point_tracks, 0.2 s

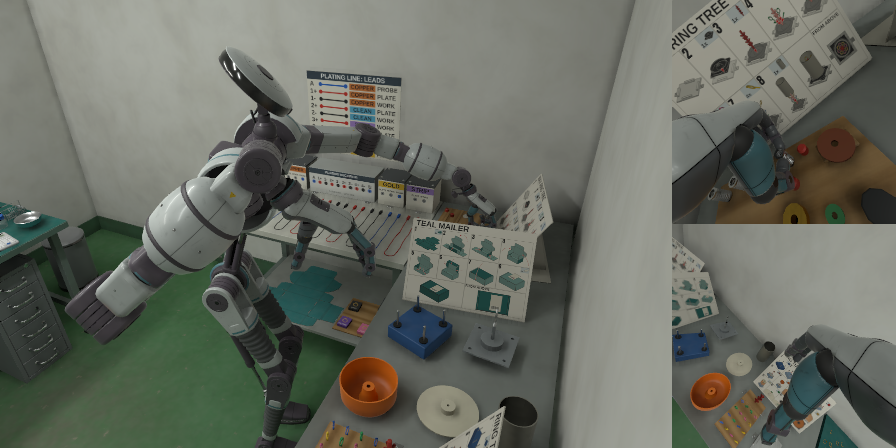R -9 79 960, 4 86 51, 99 2 -11, 119, tips 21 -14 152, 30 130 154, 6 130 155. L 638 22 2091, 4 86 50, -90 -19 40, 5, tips 24 -39 133, 27 -73 134, 9 -54 90. Base. Camera 1127, -3 -86 -51
0: (327.6, 210.3, 0.900)
1: (296.5, 261.4, 0.968)
2: (364.8, 263.3, 0.953)
3: (0.021, -0.014, 0.152)
4: (0.030, 0.130, 0.154)
5: (0.006, 0.130, 0.155)
10: (483.3, 203.8, 2.031)
11: (477.2, 227.4, 2.096)
12: (482.9, 228.5, 2.086)
13: (0.024, -0.039, 0.133)
14: (0.027, -0.073, 0.134)
15: (0.009, -0.054, 0.090)
base: (0.000, 0.000, 0.000)

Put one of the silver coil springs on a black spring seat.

0: (327.5, 210.3, 0.900)
1: (296.5, 261.3, 0.968)
2: (364.8, 263.3, 0.953)
10: (483.6, 201.9, 2.026)
11: (478.0, 225.7, 2.091)
12: (482.6, 226.6, 2.083)
13: (0.025, -0.045, 0.132)
14: (0.028, -0.068, 0.133)
15: (0.009, -0.054, 0.086)
